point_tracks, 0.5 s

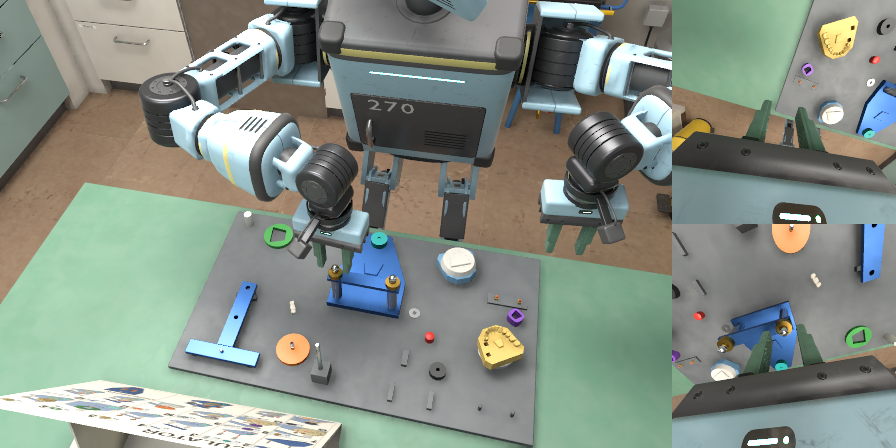R -3 64 1010, 5 64 77, -95 -22 24, 34. L 359 32 938, 5 64 77, -99 -8 12, 34. Base. Camera 1843, -5 -64 -77
0: (329.6, 214.9, 0.918)
1: (348.8, 264.7, 1.004)
2: (318.4, 257.2, 1.017)
10: (585.1, 191.9, 0.845)
11: (546.2, 242.3, 0.941)
12: (582.2, 245.0, 0.934)
base: (0.000, 0.000, 0.000)

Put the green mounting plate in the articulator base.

0: (300.2, 188.2, 0.960)
1: (333.6, 232.6, 1.052)
2: (279.4, 237.3, 1.051)
10: (585.1, 191.9, 0.845)
11: (546.2, 242.2, 0.941)
12: (582.2, 245.0, 0.934)
